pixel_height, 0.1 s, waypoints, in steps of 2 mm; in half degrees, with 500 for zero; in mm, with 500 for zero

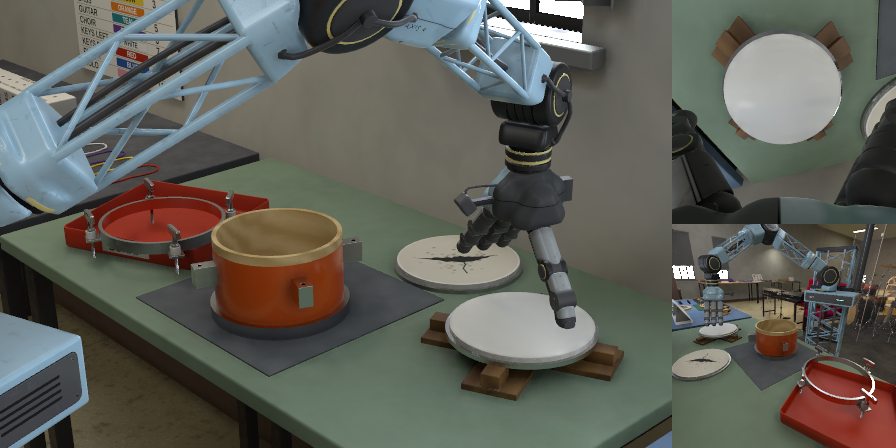R 237 658 1385, 0 100 2, -31 -2 95, 152, tips 0 -120 156, 30 126 155, 0 126 155, -30 126 155. Camera 1555, -1 37 93, 100 3 0

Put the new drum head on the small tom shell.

R522296441500501500500t500499500i500500500m500500500r500500500
